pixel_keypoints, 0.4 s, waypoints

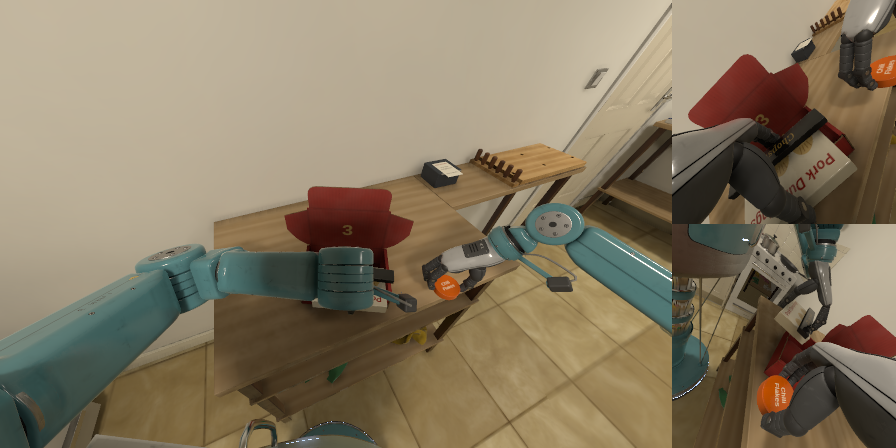R 249 137 502, 0 72 69, -99 -12 12, 48, tips 14 14 125, 21 78 126, 4 77 125. L 34 133 479, -1 72 69, -8 69 -72, 90, tips 15 3 124, 21 -103 125, 4 -101 126. Base. Camera 582, 0 -72 -69

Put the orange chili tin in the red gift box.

R631539500621592503596586500t501521497i499486498m500493499 L516507709512581700514536655t501477501i500513503m500508499 B500500500
